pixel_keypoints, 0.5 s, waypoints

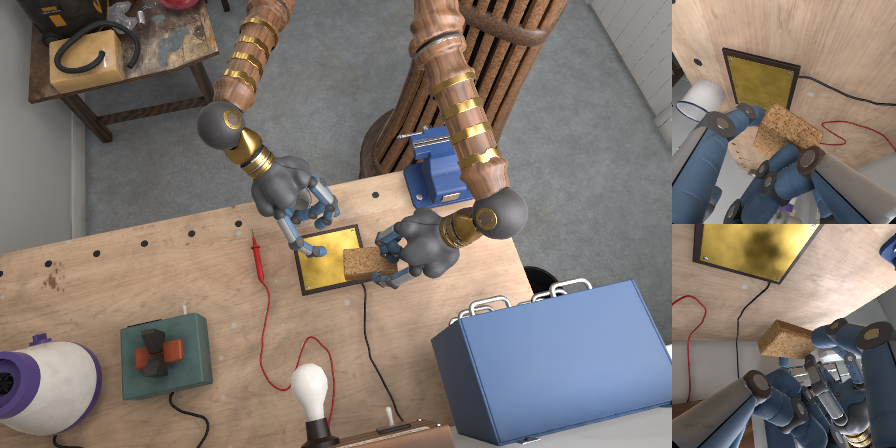R -20 10 892, 62 63 47, 75 -30 -60, 0, tips 0 34 118, 53 0 179, 0 -3 154, -53 0 179. L 102 72 911, -54 31 78, 78 54 32, 0, tips 0 -32 117, 43 1 187, 0 7 152, -39 1 186. Camera 1047, -3 -37 -93

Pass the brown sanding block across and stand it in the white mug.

R449446500t500500503i500500500m500494494r500500500 L589534495549553497542538497t500499502i494500498m500507494r507500498
